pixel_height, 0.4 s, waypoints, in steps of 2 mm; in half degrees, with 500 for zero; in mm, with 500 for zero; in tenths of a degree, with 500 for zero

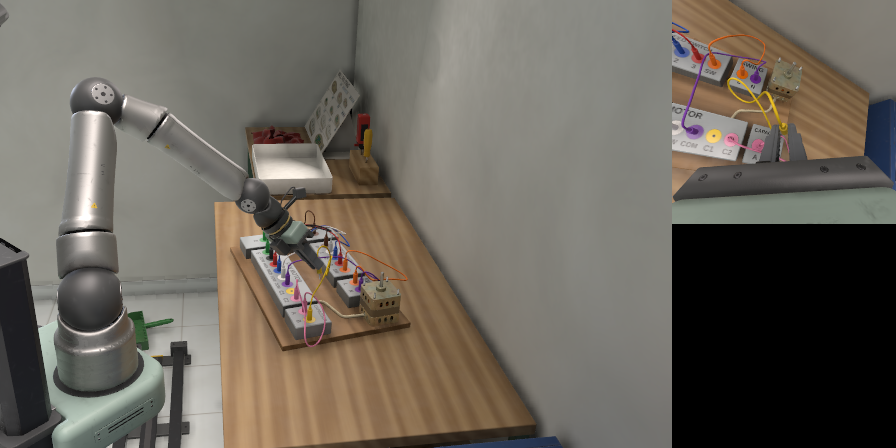R -10 758 1370, 64 77 10, 56 -37 -74, 11. Base. Camera 1805, 2 43 90, 100 -5 0

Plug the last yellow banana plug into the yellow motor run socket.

R295260507538525508489
